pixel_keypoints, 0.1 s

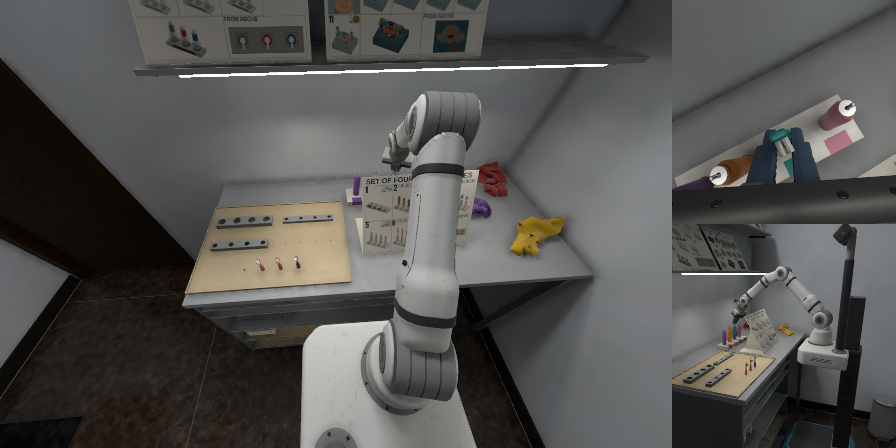R 253 -237 947, 17 16 97, 94 26 -21, 13. Base. Camera 759, 0 -63 -77

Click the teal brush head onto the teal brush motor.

R560400513555418510560420513
